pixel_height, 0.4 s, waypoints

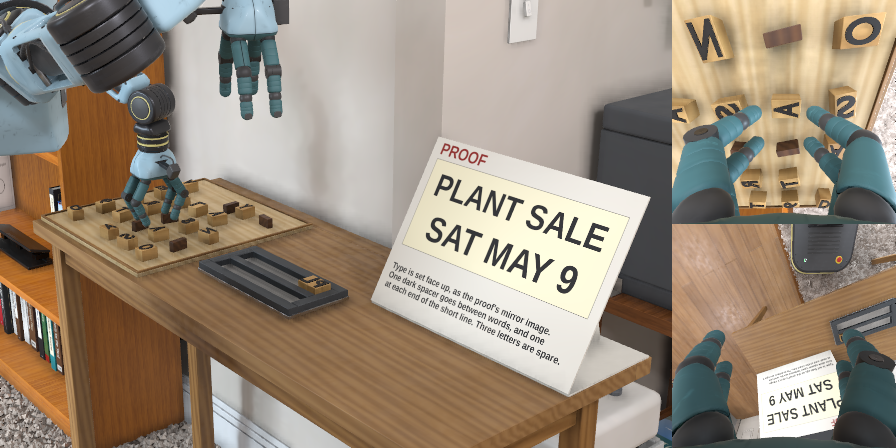R -112 310 1336, 0 100 0, -30 0 95, 112, tips 19 -66 131, 19 66 131, -19 66 131, -19 -66 131. L -351 678 1929, -3 100 5, -81 1 -59, 43, tips 18 29 131, 19 -30 131, -19 -29 131, -19 30 131. Base. Camera 736, 0 34 94, 100 0 0

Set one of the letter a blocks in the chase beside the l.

R249096426t500500500i500500500m500500500r500500500 L152213055500500501499t500501500i500500500m500501500r500500500 B500500500
